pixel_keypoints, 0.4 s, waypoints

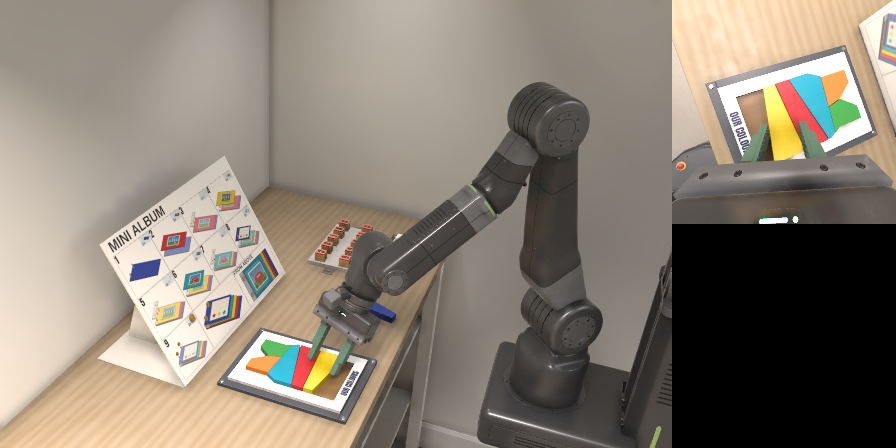R -20 252 1339, -42 87 26, -78 -49 39, 42. Base. Camera 906, 5 -87 -48

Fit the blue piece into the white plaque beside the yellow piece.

R521590488512687493477655490 B500500500
